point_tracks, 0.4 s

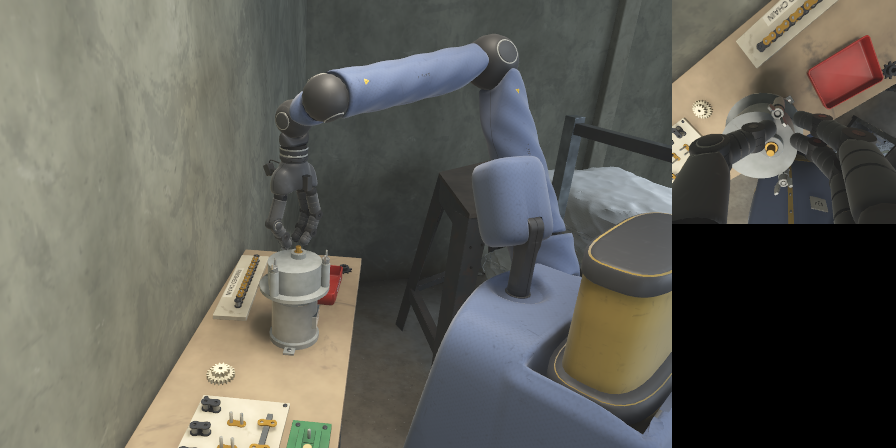R -95 29 1176, -4 92 38, 68 -26 68, 18, tips 0 -21 177, 15 20 178, -15 19 178. Base. Camera 695, 4 -92 -38
0: (292.7, 184.8, 1.130)
1: (285.9, 238.6, 1.163)
2: (298.5, 233.9, 1.189)
3: (0.000, -0.021, 0.177)
4: (0.015, 0.020, 0.178)
5: (-0.015, 0.019, 0.178)
base: (0.000, 0.000, 0.000)

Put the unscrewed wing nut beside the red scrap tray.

0: (292.7, 184.8, 1.130)
1: (288.5, 237.7, 1.168)
2: (296.0, 234.9, 1.184)
3: (0.000, -0.012, 0.177)
4: (0.015, 0.012, 0.178)
5: (-0.015, 0.011, 0.178)
